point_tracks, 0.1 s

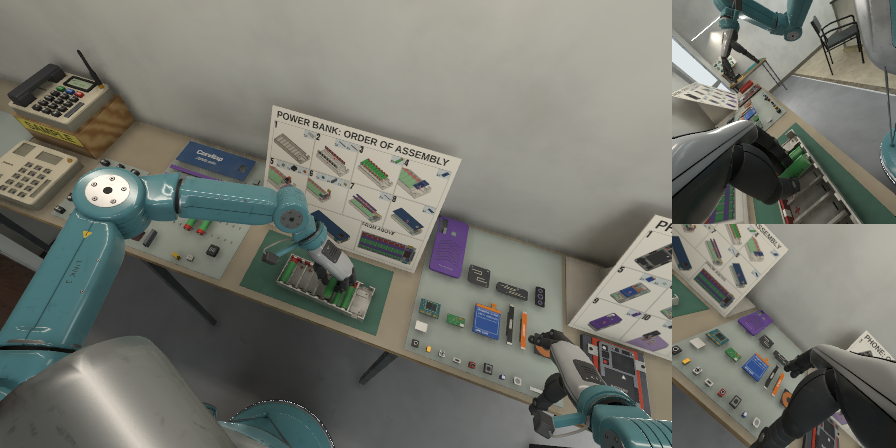R 351 261 579, -5 51 86, 33 -80 50, 96, tips 15 -12 123, 21 106 124, 4 106 125. L -9 134 746, -8 57 82, -92 -37 17, 14, tips 15 -32 125, 21 -61 125, 4 -61 125. Base. Camera 1620, 5 -52 -86
0: (582.5, 361.1, 0.477)
1: (534.5, 407.6, 0.550)
2: (536.3, 339.6, 0.608)
3: (0.015, -0.012, 0.123)
4: (0.021, 0.106, 0.124)
5: (0.004, 0.106, 0.125)
10: (334.9, 256.4, 0.648)
11: (324.0, 279.5, 0.749)
12: (337.7, 285.5, 0.743)
13: (0.015, -0.032, 0.125)
14: (0.021, -0.061, 0.125)
15: (0.004, -0.061, 0.125)
base: (0.000, 0.000, 0.000)

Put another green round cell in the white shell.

10: (333.5, 259.5, 0.657)
11: (326.1, 282.4, 0.757)
12: (334.1, 285.9, 0.754)
13: (0.015, -0.042, 0.122)
14: (0.020, -0.056, 0.124)
15: (0.004, -0.058, 0.124)
